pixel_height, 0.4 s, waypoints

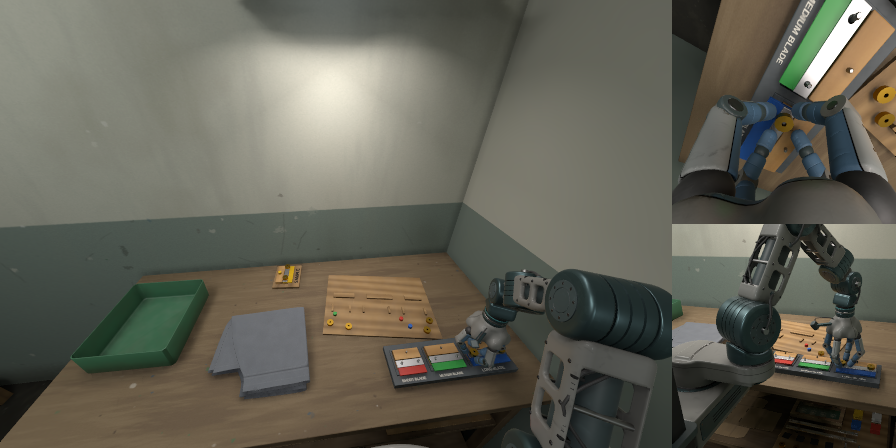R 442 715 398, 0 100 0, 13 0 99, 34, tips 0 -26 157, 26 0 158, 0 27 157, -27 0 158. Base. Camera 773, 0 52 85, 100 0 0

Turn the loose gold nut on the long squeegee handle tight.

R474350058500391499500t500500500i500500500m500500500r499500500 B500500500
